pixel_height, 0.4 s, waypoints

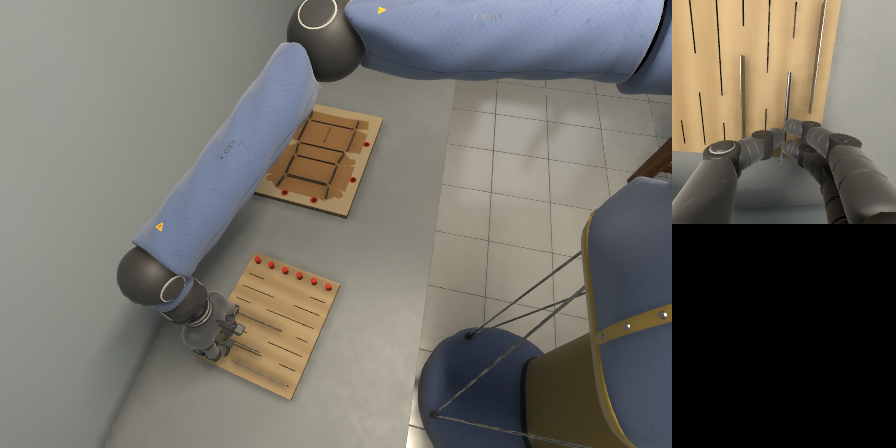R -282 844 209, -1 100 0, -38 0 -93, 0, tips 0 -11 176, 15 9 178, -15 9 178. Base. Camera 904, -3 86 50, 100 4 0

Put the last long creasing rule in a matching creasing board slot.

R249272081500498501500t500508497i500495498m500494497 B500500500
